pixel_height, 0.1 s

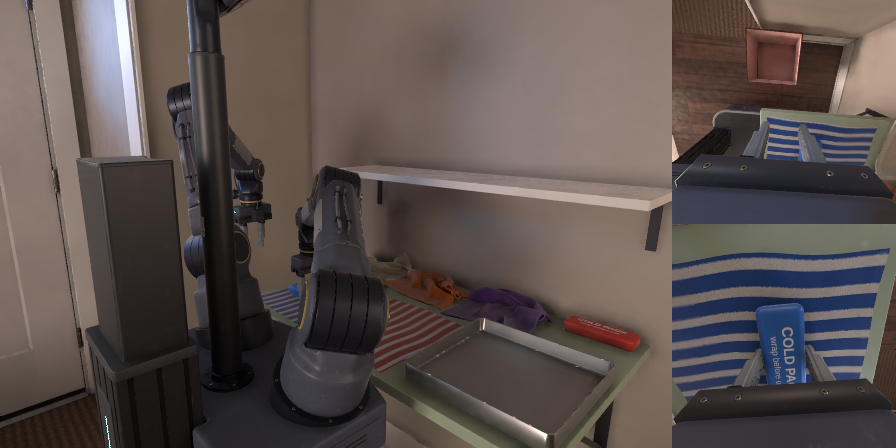R -74 469 1167, 0 100 0, -76 0 -66, 57. L -251 339 1242, 0 100 0, 76 0 65, 41. Base. Camera 489, 0 22 98, 100 1 0

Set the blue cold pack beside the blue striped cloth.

R311293020500500500496 L253243150 B500500500
